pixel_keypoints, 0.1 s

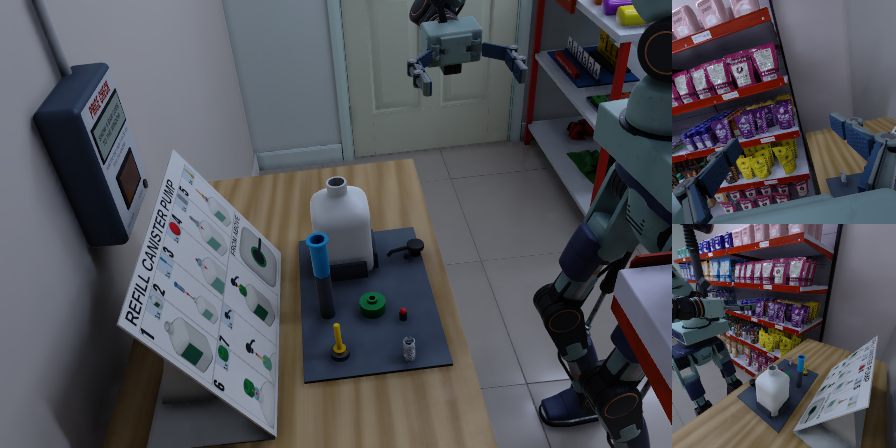R 217 -218 943, 12 64 -76, -99 14 -4, 138. Camera 804, -10 -79 -60

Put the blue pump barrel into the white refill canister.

R617239500675281499601296501
